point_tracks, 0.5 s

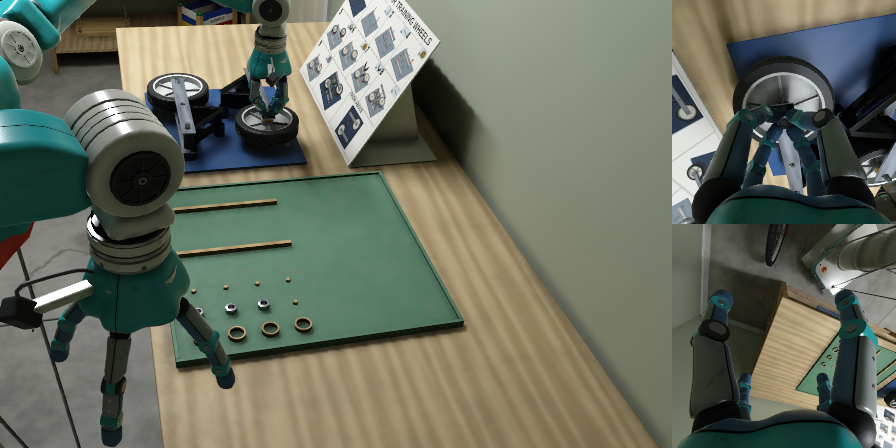R -166 119 648, -9 79 61, 12 -60 79, 126, tips 0 -73 123, 72 0 123, 0 72 123, -72 0 123. L -135 -230 1490, -9 79 61, -61 44 -66, 11, tips 0 13 123, 13 0 123, 0 -11 123, -13 0 123. Base. Camera 1677, 9 -79 -61
0: (131.0, 255.6, 0.575)
1: (110.6, 431.9, 0.590)
2: (166.7, 304.3, 0.705)
3: (0.000, -0.073, 0.123)
4: (0.072, 0.000, 0.123)
5: (0.000, 0.072, 0.123)
6: (-0.072, 0.000, 0.123)
10: (269.1, 49.9, 1.417)
11: (261.4, 108.9, 1.480)
12: (271.8, 103.7, 1.500)
13: (0.000, 0.013, 0.123)
14: (0.013, 0.000, 0.123)
15: (0.000, -0.011, 0.123)
16: (-0.013, 0.000, 0.123)
base: (0.000, 0.000, 0.000)

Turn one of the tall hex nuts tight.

0: (130.5, 255.8, 0.574)
1: (110.1, 432.2, 0.589)
2: (166.4, 304.4, 0.705)
10: (268.6, 50.0, 1.416)
11: (261.4, 107.0, 1.486)
12: (271.4, 106.0, 1.492)
13: (0.000, -0.003, 0.113)
14: (-0.009, 0.001, 0.109)
15: (0.001, 0.011, 0.109)
16: (0.009, 0.001, 0.109)
